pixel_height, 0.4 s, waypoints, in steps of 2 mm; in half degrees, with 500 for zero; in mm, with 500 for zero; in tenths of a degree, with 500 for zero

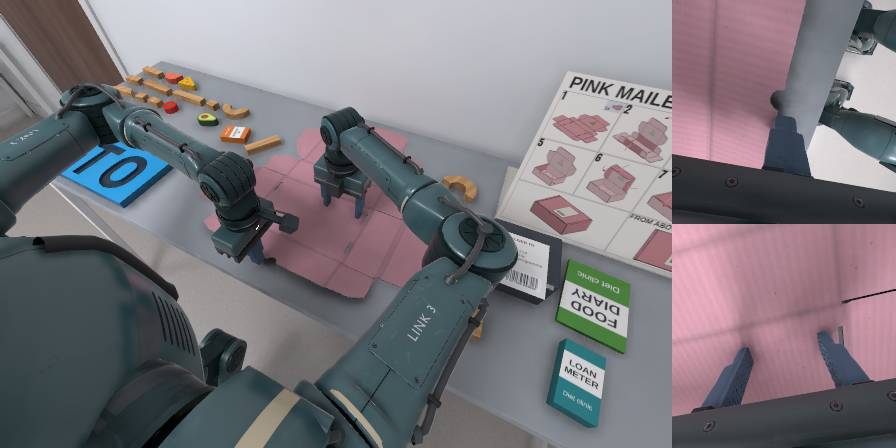R 8 528 452, 1 100 1, 88 0 -47, 69. L -162 512 310, -2 100 -1, -46 -2 -89, 0. Base. Camera 1303, -1 80 61, 100 1 0

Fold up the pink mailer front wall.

R342211378498500499501 L260240409501500499501 B500500500
